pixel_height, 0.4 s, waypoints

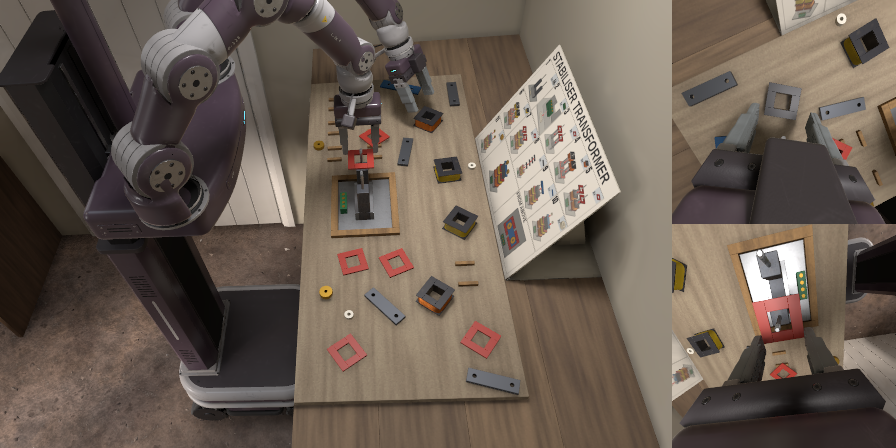R -22 861 898, 0 100 -7, -100 0 1, 55. L 130 920 1115, 35 90 -26, -59 -1 -81, 68. Base. Camera 1007, -7 78 62, 100 9 0

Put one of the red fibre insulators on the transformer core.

R361156110499500500490 L419098087 B500500500
